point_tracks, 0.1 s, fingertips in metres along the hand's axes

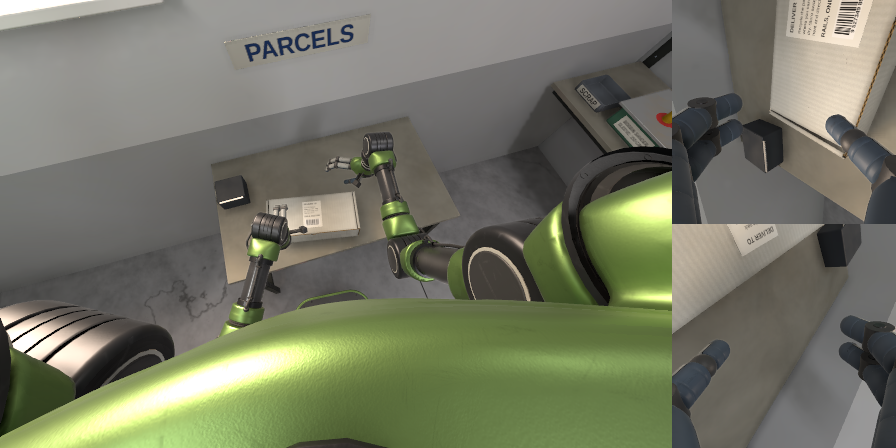R 9 -188 934, -72 8 69, -65 -41 -64, 87, tips 0 -53 145, 12 52 147, -12 52 147. L -182 -14 866, -8 -40 91, 8 91 41, 66, tips 0 43 146, 12 -40 146, -12 -41 147. Base. Head -12 69. Camera 1814, 0 -36 -93
0: (362.8, 165.8, 0.852)
1: (346.3, 180.8, 0.968)
2: (328.0, 165.5, 0.900)
3 thumb: (0.000, -0.053, 0.145)
4 index: (0.012, 0.052, 0.147)
5 middle: (-0.012, 0.052, 0.147)
10: (279.0, 234.2, 0.757)
11: (285.2, 230.1, 0.884)
12: (281.1, 207.7, 0.849)
13 thumb: (0.000, 0.043, 0.146)
14 index: (0.012, -0.040, 0.146)
15 middle: (-0.012, -0.041, 0.147)
base: (0.000, 0.000, 0.000)
head: (-0.201, 1.200)

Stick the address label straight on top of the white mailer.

done
